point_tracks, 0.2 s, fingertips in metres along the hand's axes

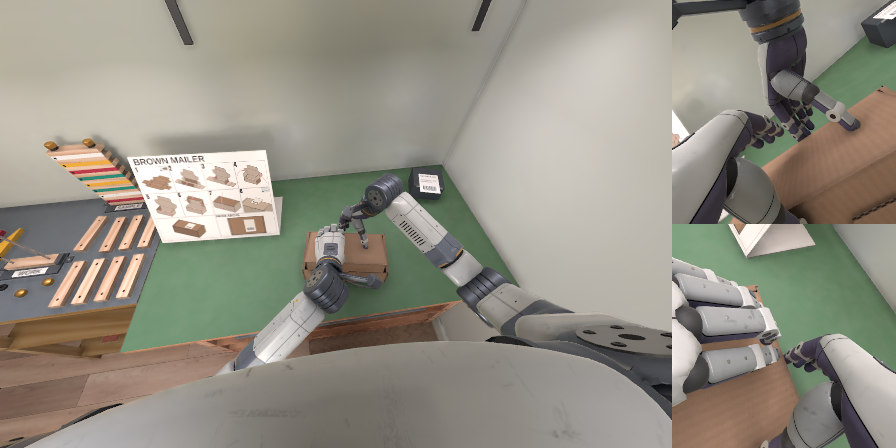R 54 42 720, 7 82 57, -61 -42 67, 96, tips 14 -9 123, 22 100 126, 4 106 125, -12 107 121, -28 104 102. L 3 78 666, 2 24 97, -4 97 -24, 96, tips 15 10 123, 21 -105 124, 4 -107 126, -12 -107 122, -28 -104 102. Base. Head -9 54. Camera 705, 0 -58 -81
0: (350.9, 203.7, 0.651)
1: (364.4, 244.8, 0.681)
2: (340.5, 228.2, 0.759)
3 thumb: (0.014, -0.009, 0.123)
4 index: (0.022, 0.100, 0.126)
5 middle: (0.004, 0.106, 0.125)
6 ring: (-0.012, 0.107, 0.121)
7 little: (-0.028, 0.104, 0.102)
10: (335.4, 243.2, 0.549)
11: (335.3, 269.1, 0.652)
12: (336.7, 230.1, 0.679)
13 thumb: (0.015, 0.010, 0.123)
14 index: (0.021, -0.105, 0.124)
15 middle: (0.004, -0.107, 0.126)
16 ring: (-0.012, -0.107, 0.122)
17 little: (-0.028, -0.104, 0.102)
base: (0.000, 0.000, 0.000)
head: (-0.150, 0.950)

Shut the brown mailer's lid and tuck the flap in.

0: (353.8, 206.9, 0.649)
1: (364.5, 247.2, 0.689)
2: (341.4, 229.0, 0.759)
3 thumb: (0.012, -0.007, 0.123)
4 index: (0.022, 0.096, 0.127)
6 ring: (-0.012, 0.107, 0.122)
7 little: (-0.028, 0.105, 0.102)
10: (332.8, 245.1, 0.536)
11: (333.2, 271.1, 0.639)
12: (334.7, 231.2, 0.666)
13 thumb: (0.014, 0.008, 0.123)
14 index: (0.022, -0.105, 0.124)
15 middle: (0.004, -0.106, 0.126)
16 ring: (-0.012, -0.106, 0.122)
17 little: (-0.028, -0.104, 0.103)
head: (-0.149, 0.948)
